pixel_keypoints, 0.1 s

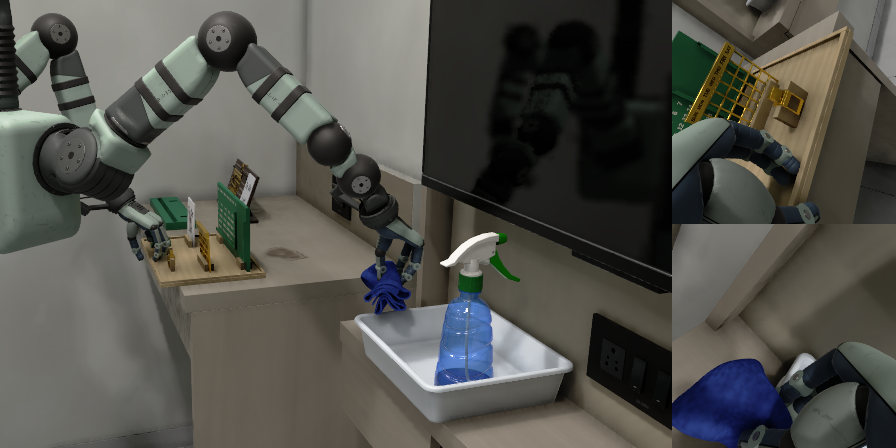R 102 87 1320, -11 95 29, 93 -1 37, 13, tips 17 15 105, 18 41 105, 2 40 106, -10 38 102. L -396 67 1646, 6 96 28, -98 0 22, 24, tips 12 -21 104, 20 -57 105, 5 -58 105, -8 -34 55. Base. Camera 507, 2 -97 -25

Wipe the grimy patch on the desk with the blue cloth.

R550462526535561525543559525t498528492i498486494m502493495r500500500 L305466500304547500320548501t500500500i500503499m500501500r500500499 B500500500
